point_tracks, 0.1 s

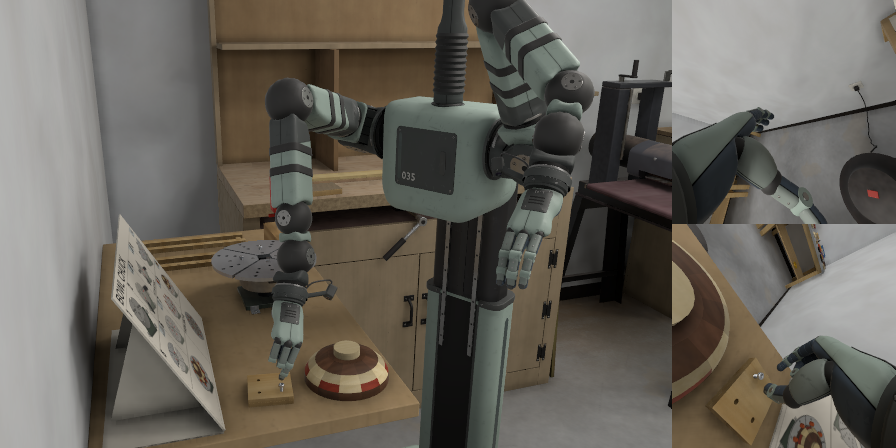R -97 256 1105, -28 92 27, 16 32 -93, 13, tips 13 22 104, 13 57 105, 5 36 62, -8 34 56. L 257 66 870, 0 95 32, 52 -27 81, 81, tips 13 31 88, 18 -110 90, 4 -111 90, -11 -111 88. Base. Camera 654, 1 -95 -32
0: (298.6, 307.4, 1.072)
1: (280.1, 362.2, 1.120)
2: (281.4, 372.1, 1.089)
3: (0.013, 0.022, 0.104)
4: (0.013, 0.057, 0.105)
5: (0.005, 0.036, 0.062)
6: (-0.008, 0.034, 0.056)
10: (526.4, 187.5, 0.832)
11: (527.6, 258.8, 0.911)
12: (507.7, 282.8, 0.829)
13: (0.013, 0.031, 0.088)
14: (0.018, -0.110, 0.090)
15: (0.004, -0.111, 0.090)
16: (-0.011, -0.111, 0.088)
base: (0.000, 0.000, 0.000)

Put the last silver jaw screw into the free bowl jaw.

0: (298.5, 310.3, 1.074)
1: (280.2, 365.0, 1.122)
2: (281.6, 375.0, 1.091)
3: (0.013, 0.021, 0.104)
4: (0.013, 0.058, 0.105)
5: (0.005, 0.037, 0.062)
10: (526.4, 187.5, 0.832)
11: (527.6, 258.9, 0.911)
12: (507.8, 282.9, 0.829)
14: (0.018, -0.111, 0.090)
15: (0.004, -0.110, 0.091)
